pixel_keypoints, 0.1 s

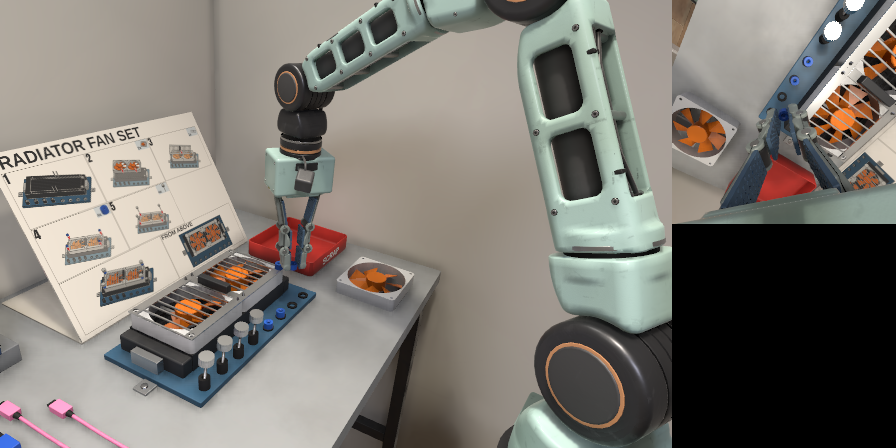R -72 54 815, -10 90 42, -91 9 -40, 14. Base. Camera 505, 9 -90 -42

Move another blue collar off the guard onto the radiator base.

R462469511466564509450566511
